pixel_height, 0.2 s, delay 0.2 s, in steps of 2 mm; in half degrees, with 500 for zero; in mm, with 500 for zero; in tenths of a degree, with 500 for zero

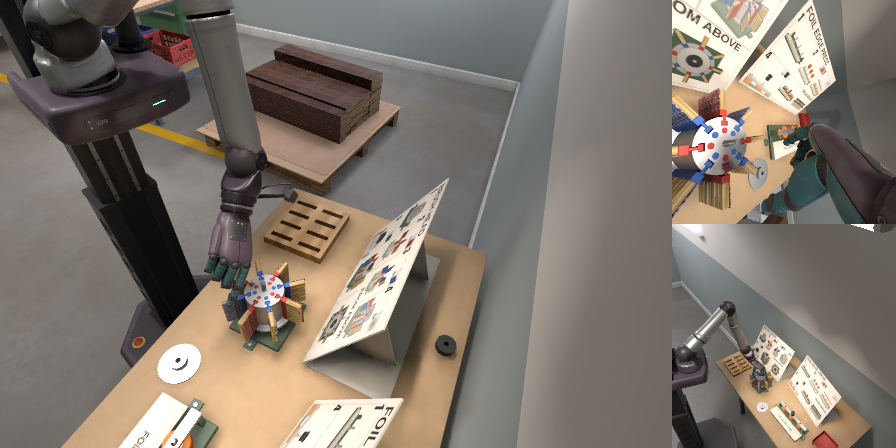R -195 598 438, -42 89 -15, 30 -2 -95, 56, tips 15 -2 125, 19 97 126, 6 42 87, -10 40 66, -21 39 60. Base. Camera 1625, 2 71 71, 100 -3 0

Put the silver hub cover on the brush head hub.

R225279513500500500515t500489498i497509498m500502487r500499500l500500500
